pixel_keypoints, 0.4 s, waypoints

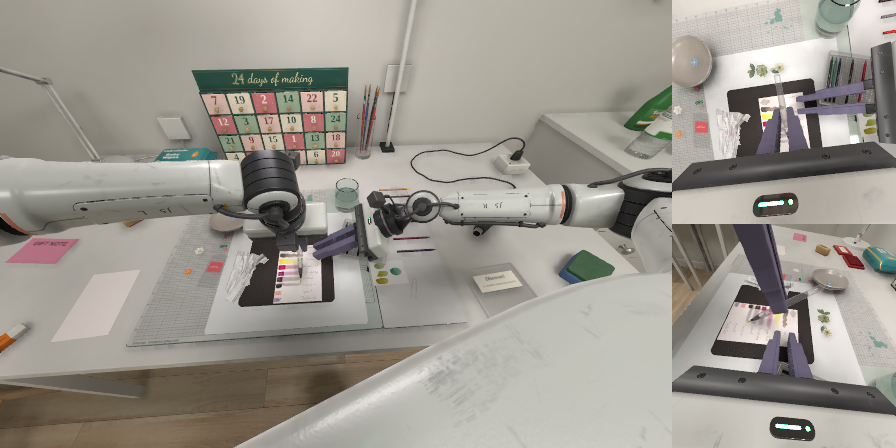R -41 65 549, -83 39 41, -2 -75 66, 14. L -83 48 501, -2 37 93, 100 -4 4, 12. Base. Head -22 49. Camera 482, 0 -66 -75

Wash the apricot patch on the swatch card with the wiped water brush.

R525512502482548503483531503 L426503479446531484435532484 B500500500
